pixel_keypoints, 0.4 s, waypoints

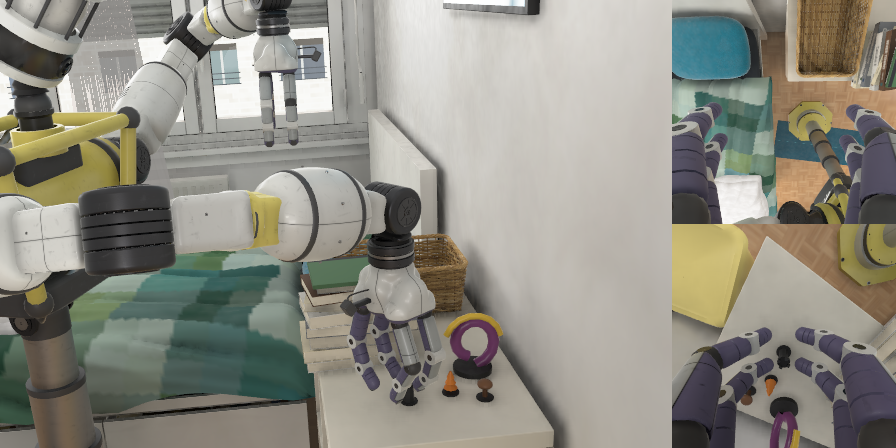R 113 292 1379, 6 95 30, -62 -20 76, 38, tips 29 -32 235, 29 32 235, -29 32 234, -29 -32 235. L -141 -245 1892, 6 95 30, 6 30 -95, 202, tips 29 117 235, 29 -117 234, -29 -117 234, -29 117 234. Camera 763, -6 -95 -30

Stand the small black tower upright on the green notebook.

R557656504567749507550734501t500505500i500495500m500494500r500505500 L441288500445369500445347500
